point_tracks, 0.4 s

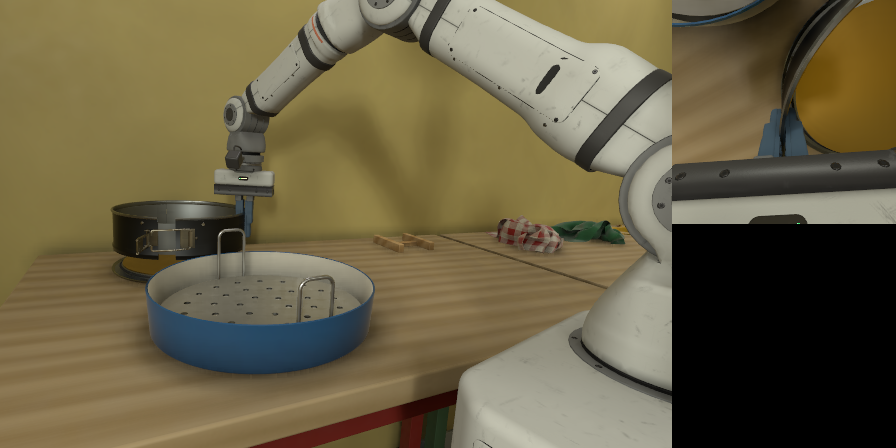R -185 13 822, -6 98 17, -100 -5 -8, 3. Camera 249, 6 -98 -18
0: (244.5, 169.7, 0.801)
1: (248.9, 230.0, 0.823)
2: (237.4, 229.4, 0.821)

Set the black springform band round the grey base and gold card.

0: (245.0, 187.2, 0.809)
1: (247.6, 246.5, 0.830)
2: (237.5, 245.9, 0.828)
